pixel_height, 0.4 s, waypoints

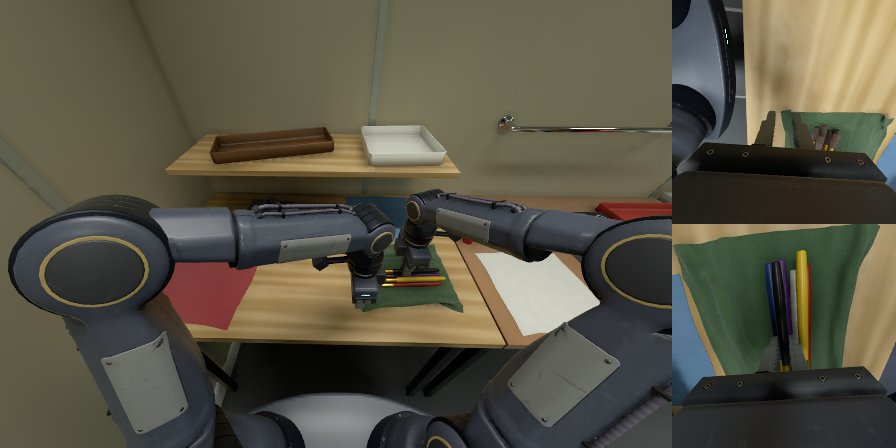R 196 519 383, 0 100 0, 2 0 -100, 14. L 54 482 274, -1 100 0, 0 0 100, 24. Base. Head 0 42. Camera 549, 0 67 74, 100 0 0

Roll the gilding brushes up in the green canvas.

R404268030500500500515 L358296067 B500500500 E500500
